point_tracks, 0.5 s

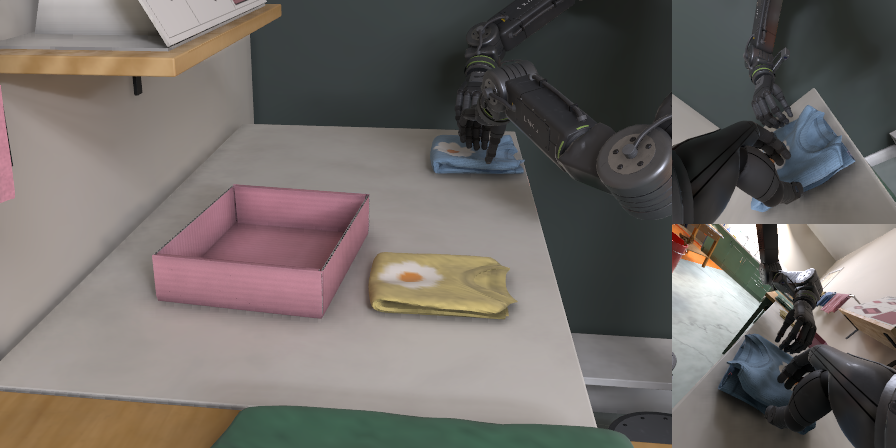R 276 -180 1500, -7 99 10, -28 8 -96, 30, tips 13 18 104, 18 61 105, 3 61 105, -10 61 102, -23 63 92. L 264 -130 1374, -3 80 60, 12 60 -79, 31, tips 13 -18 105, 18 -61 106, 3 -61 106, -11 -62 102, -23 -64 92. Base. Camera 429, -1 -93 -37
0: (484.1, 66.3, 1.488)
1: (479.8, 129.9, 1.524)
2: (477.1, 128.9, 1.476)
3: (0.013, 0.018, 0.104)
4: (0.018, 0.061, 0.105)
5: (0.003, 0.061, 0.105)
6: (-0.010, 0.061, 0.102)
7: (-0.023, 0.063, 0.092)
10: (494.8, 88.1, 1.302)
11: (488.4, 157.0, 1.354)
12: (480.6, 141.9, 1.394)
13: (0.013, -0.018, 0.105)
14: (0.018, -0.061, 0.106)
15: (0.003, -0.061, 0.106)
16: (-0.011, -0.062, 0.102)
17: (-0.023, -0.064, 0.092)
base: (0.000, 0.000, 0.000)

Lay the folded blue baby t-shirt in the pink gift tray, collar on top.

0: (483.0, 80.1, 1.494)
1: (478.7, 143.1, 1.531)
2: (476.1, 142.6, 1.483)
3: (0.013, 0.018, 0.105)
4: (0.017, 0.061, 0.105)
6: (-0.011, 0.062, 0.102)
10: (493.1, 103.5, 1.311)
11: (486.9, 171.4, 1.364)
12: (479.7, 156.0, 1.404)
14: (0.018, -0.060, 0.106)
15: (0.003, -0.060, 0.106)
16: (-0.011, -0.061, 0.102)
